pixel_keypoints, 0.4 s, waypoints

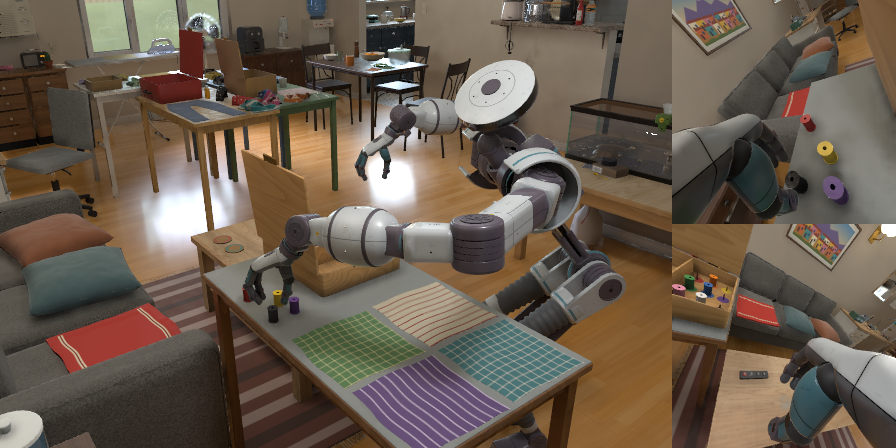R 153 -195 2394, 3 92 40, -100 6 -8, 59, tips 21 18 153, 30 97 155, 6 97 155. L -176 202 1657, 2 92 38, 96 9 -27, 47, tips 22 -24 153, 30 -92 155, 6 -92 154. Base. Camera 915, -3 -92 -40

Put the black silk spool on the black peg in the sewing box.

R537382500549425500526427500t500500500i500499500m500500500 L435569510447628511428624509t500499500i500501500m500500500 B500500500
